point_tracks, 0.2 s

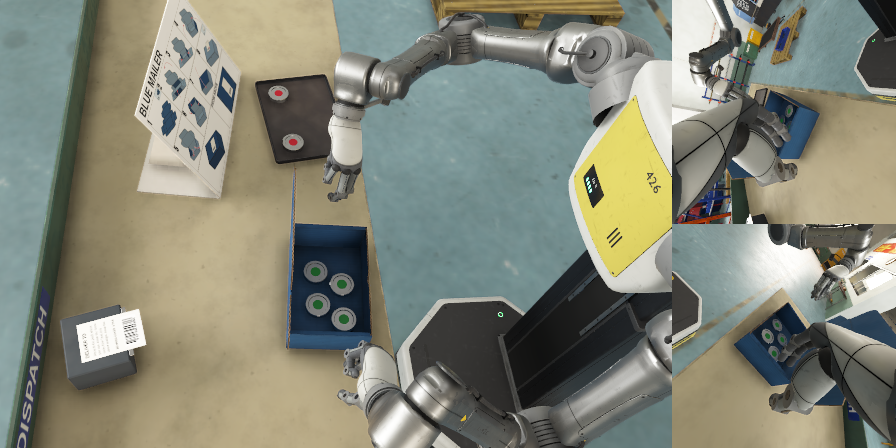R -4 -92 1232, -37 52 78, 14 85 -50, 53, tips 13 16 134, 26 85 135, 7 86 135, -11 43 71. L 24 271 1004, -54 33 77, -29 79 -54, 36, tips 14 -25 134, 25 -77 136, 7 -77 135, -10 -43 72. Base. Camera 1141, 11 -53 -84
0: (355.1, 145.0, 1.139)
1: (330.6, 166.1, 1.250)
2: (335.5, 194.1, 1.214)
3: (0.013, 0.016, 0.134)
4: (0.026, 0.085, 0.135)
5: (0.007, 0.086, 0.135)
6: (-0.011, 0.043, 0.071)
10: (391.5, 370.0, 0.911)
11: (344.2, 394.4, 0.989)
12: (353.2, 364.2, 1.019)
13: (0.014, -0.025, 0.134)
14: (0.025, -0.077, 0.136)
15: (0.007, -0.077, 0.135)
16: (-0.010, -0.043, 0.072)
base: (0.000, 0.000, 0.000)

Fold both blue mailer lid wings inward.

0: (362.9, 139.5, 1.144)
1: (332.2, 165.1, 1.244)
2: (338.9, 187.3, 1.214)
3: (0.014, 0.023, 0.134)
4: (0.026, 0.080, 0.135)
5: (0.007, 0.078, 0.135)
10: (383.3, 352.2, 0.916)
11: (335.4, 374.5, 0.995)
12: (346.4, 345.7, 1.025)
13: (0.014, -0.024, 0.134)
14: (0.025, -0.076, 0.135)
15: (0.007, -0.076, 0.135)
16: (-0.011, -0.043, 0.072)
